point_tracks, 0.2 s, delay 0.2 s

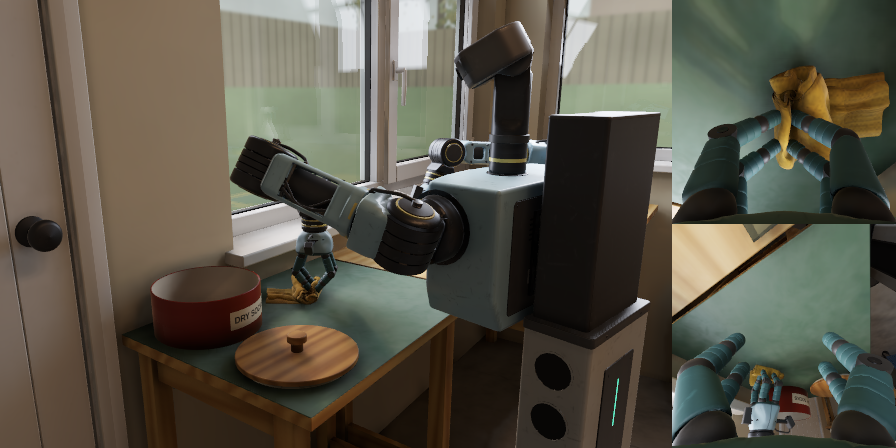R 190 38 1294, -33 94 6, 42 20 -88, 80, tips 18 -48 131, 19 48 131, -19 48 131, -19 -48 131. L -48 143 1267, 0 97 23, -99 -3 13, 4, tips 19 11 128, 19 -9 127, -19 -10 128, -19 9 128. Base. Camera 466, -1 -97 -24
0: (431.5, 191.5, 1.286)
1: (403.4, 234.4, 1.338)
2: (426.5, 244.1, 1.249)
3: (0.018, -0.048, 0.131)
4: (0.019, 0.048, 0.131)
5: (-0.019, 0.048, 0.131)
6: (-0.019, -0.048, 0.131)
10: (313.7, 234.5, 1.238)
11: (309.4, 283.9, 1.268)
12: (319.4, 284.3, 1.265)
13: (0.019, 0.011, 0.128)
14: (0.019, -0.009, 0.127)
15: (-0.019, -0.010, 0.128)
16: (-0.019, 0.009, 0.128)
base: (0.000, 0.000, 0.000)

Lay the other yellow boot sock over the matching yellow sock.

0: (431.3, 191.5, 1.286)
1: (403.2, 234.4, 1.339)
2: (426.4, 244.1, 1.249)
3: (0.018, -0.049, 0.131)
4: (0.019, 0.049, 0.131)
5: (-0.019, 0.049, 0.131)
10: (316.1, 229.7, 1.231)
11: (315.7, 279.0, 1.265)
12: (324.1, 278.9, 1.262)
13: (0.019, -0.008, 0.119)
14: (0.019, 0.019, 0.110)
15: (-0.019, 0.020, 0.110)
16: (-0.019, -0.020, 0.110)
